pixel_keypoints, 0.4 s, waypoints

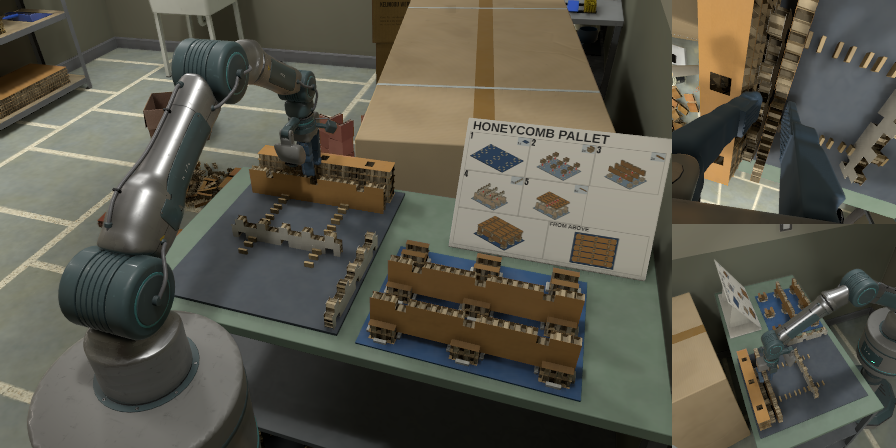R -71 -144 1501, 9 74 67, -34 65 -68, 29. Base. Camera 872, -5 -81 -58

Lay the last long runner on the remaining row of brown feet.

R469383519477430518471446518
